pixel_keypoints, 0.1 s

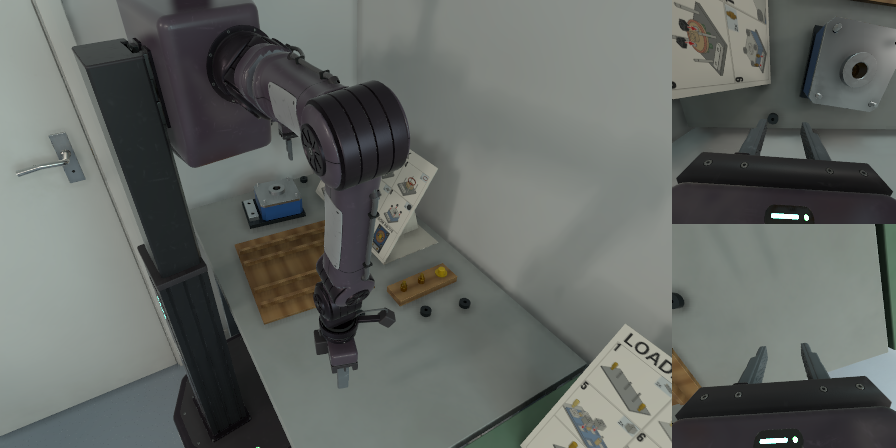R 8 286 864, 2 79 61, 18 60 -78, 48. L -122 -231 1454, 1 80 60, -91 26 -32, 48. Base. Camera 1590, -2 -79 -61

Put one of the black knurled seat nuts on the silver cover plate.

R502656500 L465351525458404523476396525 B500500500
